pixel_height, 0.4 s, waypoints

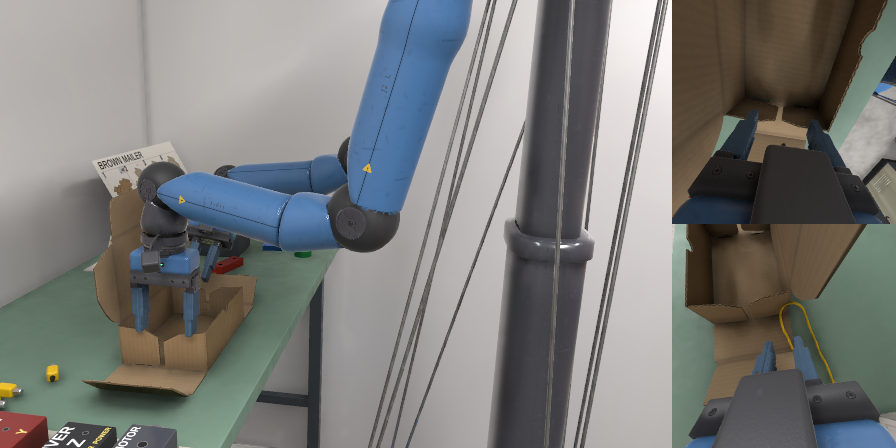R -277 416 1210, -20 76 -62, -98 -14 15, 28. L -259 400 908, -2 100 -1, 99 2 -14, 71. Base. Camera 478, 1 24 97, 100 -3 0

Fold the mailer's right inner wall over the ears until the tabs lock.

R192278051501500500500 L165332064500500498502 B500500500
